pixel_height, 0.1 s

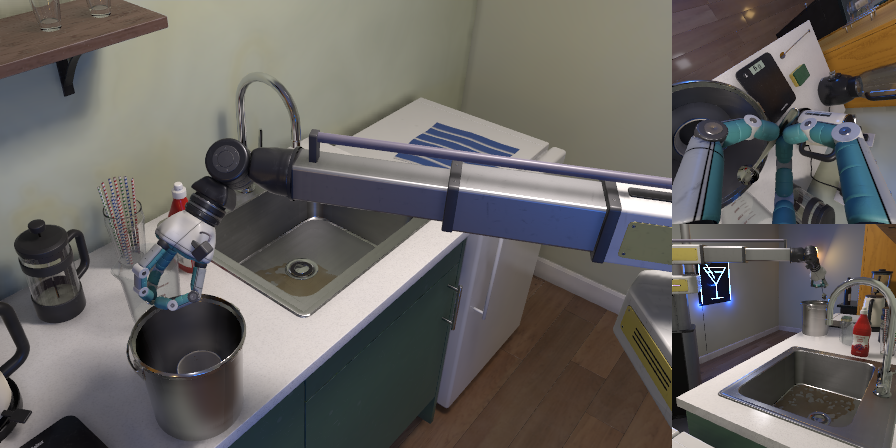R -268 689 730, -49 67 -55, -87 -37 33, 4, tips 0 -14 133, 6 4 133, -6 4 132. Camera 973, 2 59 81, 100 -3 0

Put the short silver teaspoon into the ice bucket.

R150310265500500500497t500503498i497498498m503498498
